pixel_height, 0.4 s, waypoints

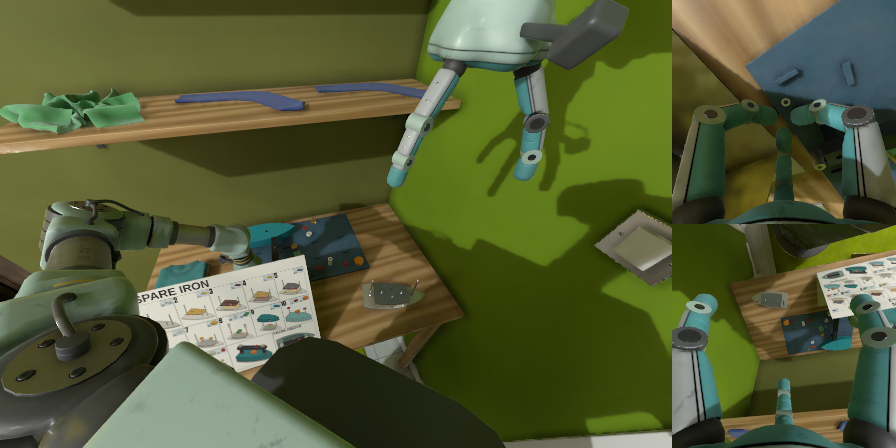R 132 127 251, 0 100 0, -91 0 42, 142, tips 0 -82 147, 71 41 147, -71 41 147. L -281 702 415, 0 100 -1, -26 1 97, 17, tips 0 17 133, 14 -8 132, -14 -8 132. Base. Camera 746, 0 70 72, 100 0 0

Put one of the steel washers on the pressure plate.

R445152619500500500500 L256285027501500500501t500500500i500500500m500500500 B500500500
